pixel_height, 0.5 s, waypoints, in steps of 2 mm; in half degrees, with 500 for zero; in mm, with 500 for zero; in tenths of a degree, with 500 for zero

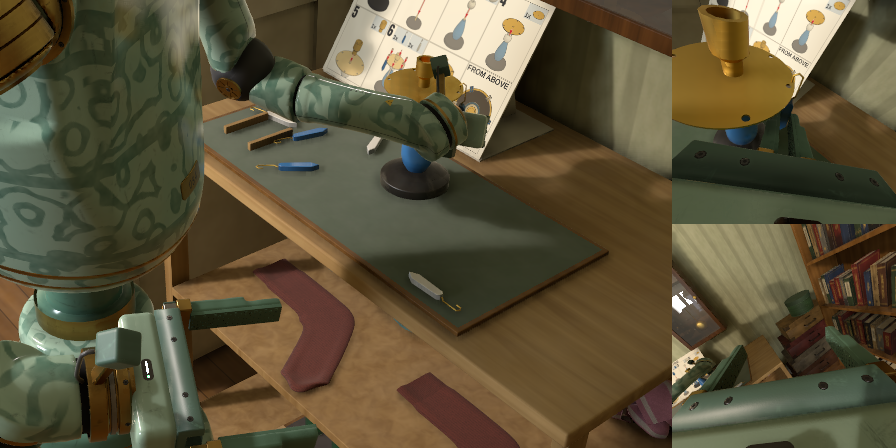R -18 572 635, 95 7 29, 27 25 -93, 110. L 220 793 1453, 28 44 85, 95 -2 -31, 12. Base. Camera 1656, 2 56 83, 100 -4 0

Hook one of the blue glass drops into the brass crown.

R281371542 L456130426500500500488 B500500500
